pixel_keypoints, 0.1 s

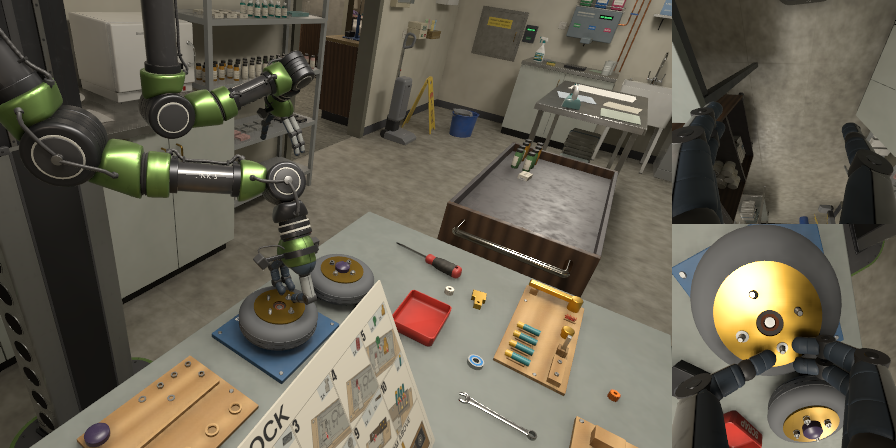R -92 147 872, -16 82 55, -60 -52 60, 15, tips 0 -16 129, 12 16 131, -12 16 131. L -164 -243 1282, -3 81 59, -79 -38 49, 126, tips 0 75 145, 12 -74 147, -12 -74 147. Base. Camera 648, 12 -86 -50

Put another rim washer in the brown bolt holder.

R460540503459619501448600505t500499501i500500500m500500500 L442318500 B500500500
